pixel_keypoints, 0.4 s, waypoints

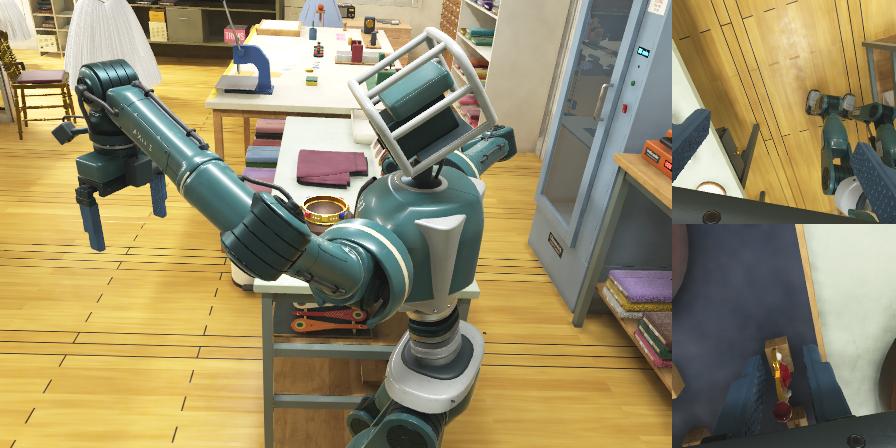R 147 7 1714, -9 87 48, -100 -8 -5, 30. L -307 1 825, -5 87 48, 48 -40 78, 110. Base. Camera 870, 5 -88 -48

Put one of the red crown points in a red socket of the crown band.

R552450500549502500543501500 L283387500
